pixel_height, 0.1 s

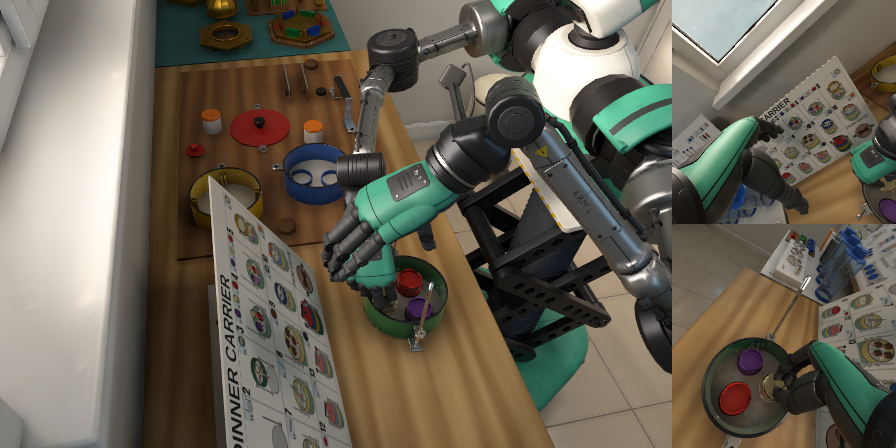R 99 743 524, 16 98 15, 2 15 -99, 7, tips 16 34 124, 24 56 126, 6 56 125, -10 43 56, -22 42 51. L 64 487 402, 0 100 0, 98 0 19, 96, tips 15 12 123, 21 -106 124, 4 -106 125, -13 -107 122, -28 -104 102. Base. Camera 802, 2 74 67, 100 -2 0

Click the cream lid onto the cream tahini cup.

R382290059499500501493t503514495i497489496m500496498r500499500l500500500 L380248315 B500500500
